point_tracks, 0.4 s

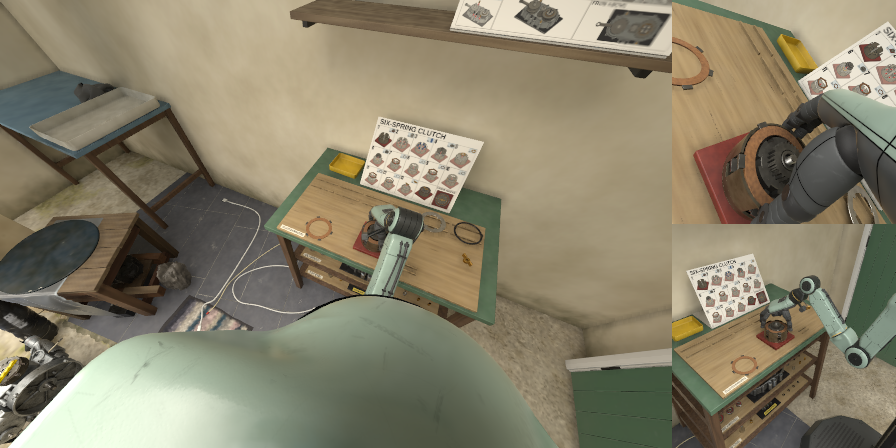R 154 30 820, 6 57 82, -11 -82 57, 115, tips 19 -9 148, 31 125 149, 8 125 150, -13 50 71. Base. Camera 767, 0 -59 -81
0: (380.7, 211.4, 0.722)
1: (381.2, 247.5, 0.782)
2: (373.3, 216.6, 0.859)
3: (0.019, -0.009, 0.148)
4: (0.031, 0.125, 0.149)
5: (0.008, 0.125, 0.150)
6: (-0.013, 0.050, 0.071)
base: (0.000, 0.000, 0.000)

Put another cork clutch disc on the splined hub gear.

0: (380.6, 211.5, 0.722)
1: (381.2, 247.7, 0.782)
2: (373.2, 216.8, 0.859)
3: (0.019, -0.010, 0.148)
4: (0.031, 0.126, 0.149)
5: (0.008, 0.126, 0.150)
6: (-0.013, 0.050, 0.072)
